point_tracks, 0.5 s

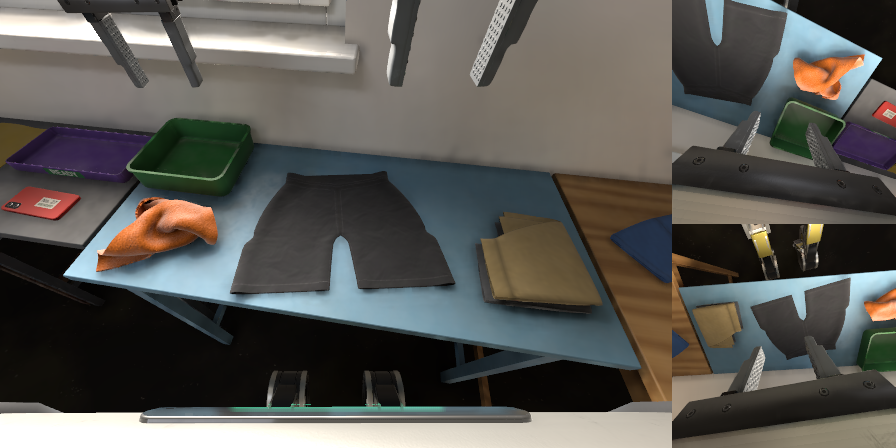R 81 -121 196, 0 58 82, -100 0 0, 57. L -227 -198 342, 1 57 82, -100 1 1, 65. Base. Head 0 54. Camera 1229, 0 -58 -81
0: (547.2, -278.0, 0.097)
1: (491.0, 63.8, 0.196)
2: (390.4, 63.9, 0.196)
10: (94.3, -58.2, 0.243)
11: (133.0, 74.6, 0.342)
12: (196.2, 73.9, 0.341)
base: (0.000, 0.000, 0.000)
head: (-0.001, 0.949)

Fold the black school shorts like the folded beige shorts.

0: (393.7, -31.1, 0.147)
1: (401.0, 141.9, 0.247)
2: (334.5, 141.6, 0.245)
10: (161.5, -4.0, 0.284)
11: (189.1, 98.2, 0.387)
12: (231.0, 96.4, 0.386)
